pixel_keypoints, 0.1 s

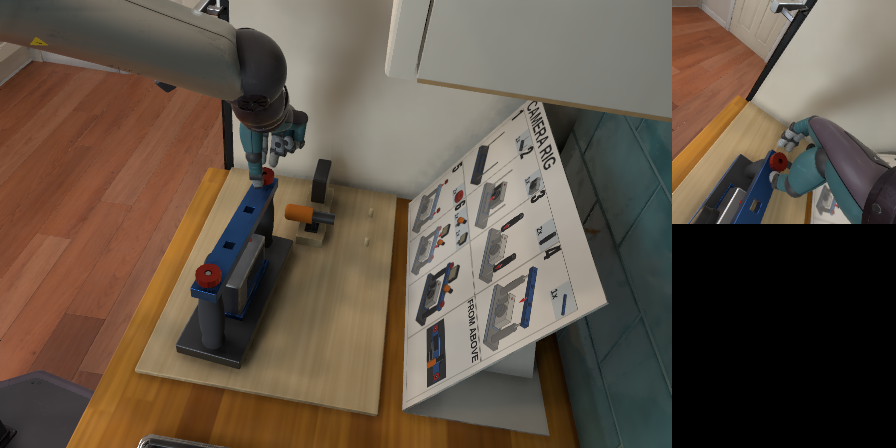R -104 -79 763, -10 74 67, 16 -65 74, 38, tips 15 20 124, 24 73 125, 6 74 125, -10 40 66, -21 39 60. Camera 643, 10 -73 -68

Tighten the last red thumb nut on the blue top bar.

R427305496433435502420399494t500500500r500500499l501500499
